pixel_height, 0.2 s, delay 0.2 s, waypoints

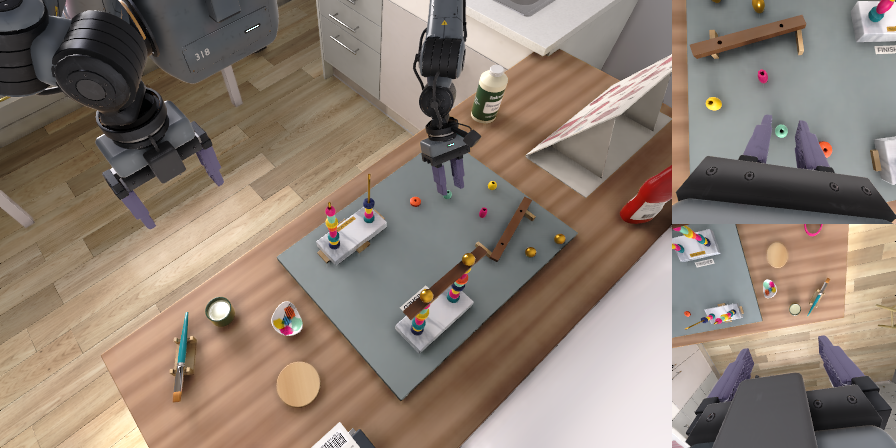R -234 462 350, 0 100 0, -77 0 -64, 94. L 218 830 627, 20 87 -45, -91 -1 -41, 34. Base. Camera 894, -5 84 54, 100 6 0

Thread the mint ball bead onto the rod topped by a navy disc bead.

L449186060500500500500 B500501500
